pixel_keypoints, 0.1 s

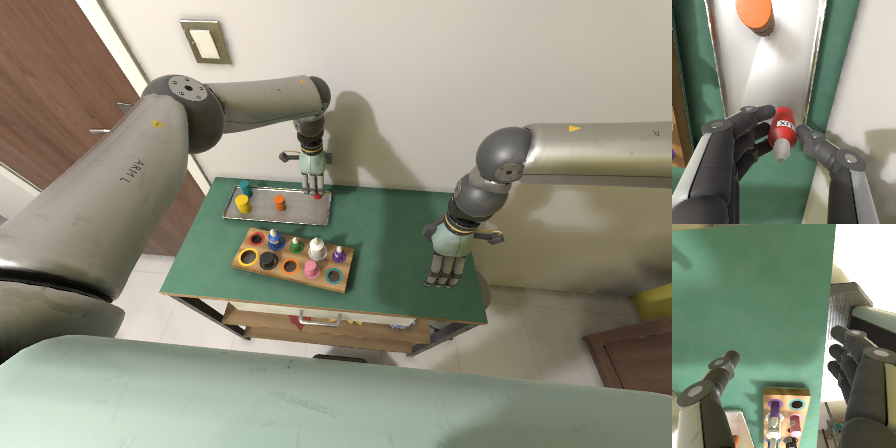R 236 83 605, 0 57 82, -9 82 -57, 105, tips 0 -62 145, 23 60 147, 0 60 147, -23 60 147. L -64 -124 810, 1 56 83, 10 -83 55, 27, tips 0 22 145, 23 -18 146, 0 -23 147, -23 -19 146. Base. Head 5 56. Camera 1491, 0 -56 -83

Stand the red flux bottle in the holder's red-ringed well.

R616509501593515504600589497t500500500i500500500m500500500r500500500 L474394480478433477476445487t500493498i500502500m500507498r500502500 B500500500
